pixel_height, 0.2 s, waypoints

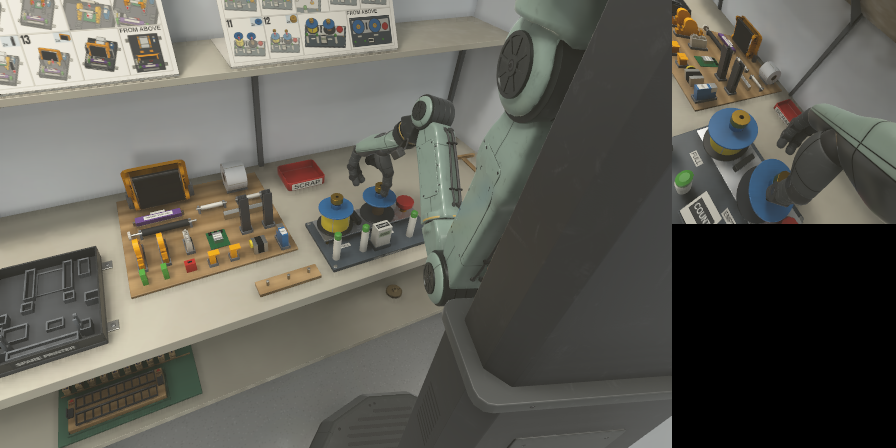R 120 622 857, 1 100 0, -76 1 65, 58, tips 15 10 149, 31 87 150, 8 86 150, -14 48 80. Base. Camera 747, 4 67 75, 100 -6 0

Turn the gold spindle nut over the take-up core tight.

R363178126500500500486t507515500i500500500r500500500 B500500501
